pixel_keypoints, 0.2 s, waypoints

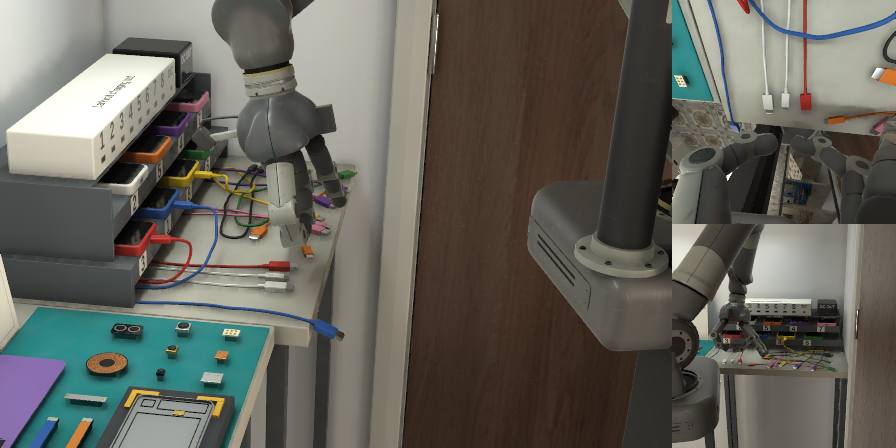R -40 17 1259, 19 95 24, 13 -27 95, 14, tips 0 -20 158, 30 124 157, 0 18 160, -30 125 157. Base. Camera 1415, 4 -92 -39

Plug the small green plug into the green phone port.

R437376508455528507461513510t500500500i500500500m500500500r500500500 B500500500
